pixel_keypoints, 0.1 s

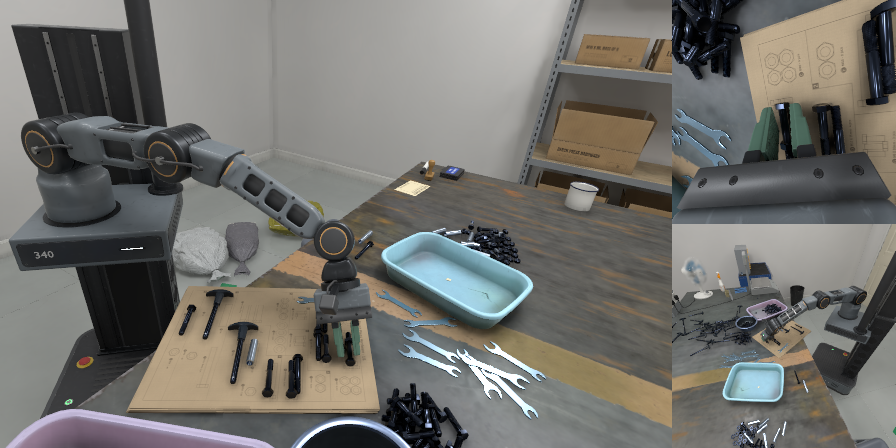R 22 216 683, 12 99 -3, -99 13 2, 17. Camera 540, 6 -88 -46

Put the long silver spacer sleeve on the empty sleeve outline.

R503580500
